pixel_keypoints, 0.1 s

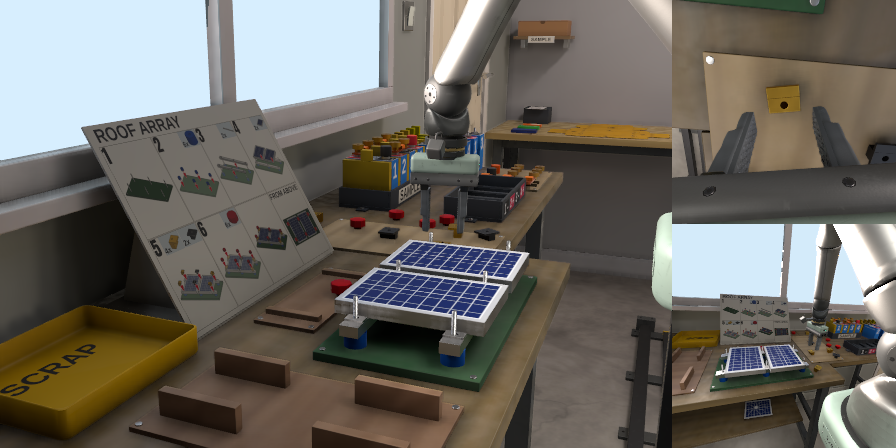R 185 1 1242, 1 97 26, -97 -6 24, 48. Base. Camera 1197, -1 -97 -26

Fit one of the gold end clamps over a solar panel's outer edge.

R607400500624504500585501500 B500500500
